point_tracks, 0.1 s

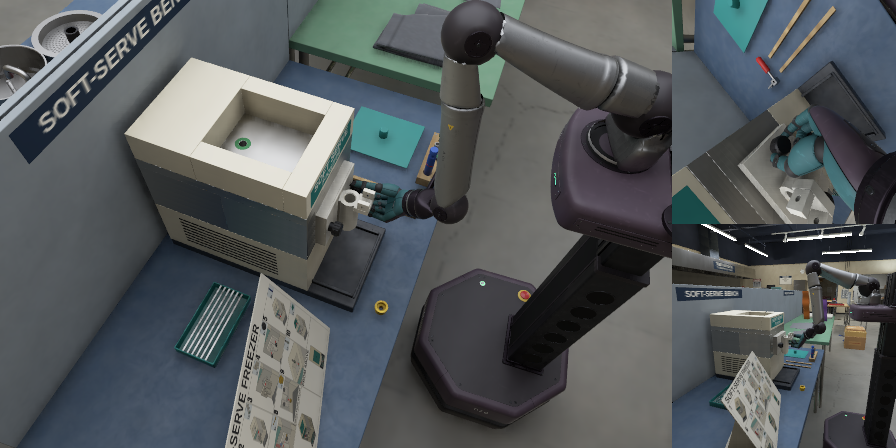R 55 -84 1176, -94 -30 18, 10 26 96, 14, tips 17 27 124, 15 67 125, 6 45 70, -10 42 62, -21 41 56. Base. Camera 1188, 4 -55 -83
0: (407.7, 202.1, 1.155)
1: (358.1, 184.9, 1.160)
2: (358.9, 189.6, 1.193)
3: (0.017, 0.027, 0.124)
4: (0.015, 0.067, 0.125)
5: (0.006, 0.045, 0.070)
6: (-0.010, 0.042, 0.062)
7: (-0.021, 0.041, 0.056)
base: (0.000, 0.000, 0.000)

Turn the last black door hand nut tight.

0: (408.1, 201.9, 1.155)
1: (358.5, 184.1, 1.157)
2: (359.5, 189.8, 1.197)
3: (0.015, 0.022, 0.124)
4: (0.015, 0.072, 0.125)
5: (0.006, 0.045, 0.069)
